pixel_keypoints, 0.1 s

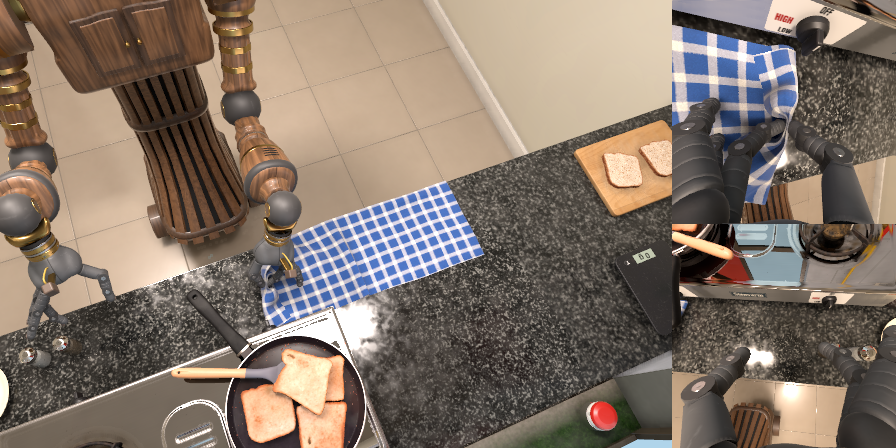R -506 166 1038, 24 78 58, -86 44 -24, 80, tips 0 -49 145, 23 103 129, 0 48 147, -23 103 129. L -165 137 1234, -23 73 65, -87 13 -47, 1, tips 0 13 146, 23 -78 145, 0 -6 148, -23 -80 145. Camera 1257, 7 -37 -93

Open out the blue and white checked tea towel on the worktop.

R216554500275601500224638499t500499500i500501500m500500500r500501500 L437530500428584501433582498t500479490i500500500m500530482r500500500
